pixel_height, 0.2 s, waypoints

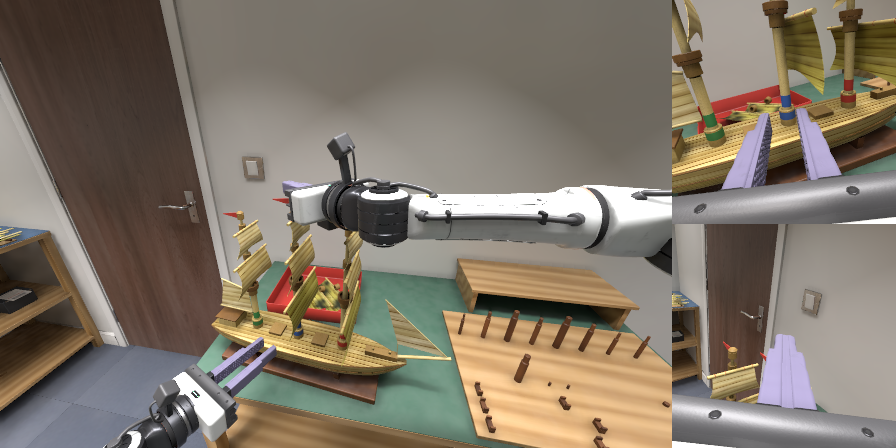R -93 139 496, -59 9 81, 81 0 59, 0. L -159 483 407, 56 9 83, 83 0 -56, 30. Base. Camera 624, 0 40 92, 100 0 0

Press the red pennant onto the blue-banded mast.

R289188483500500500500 B500500500
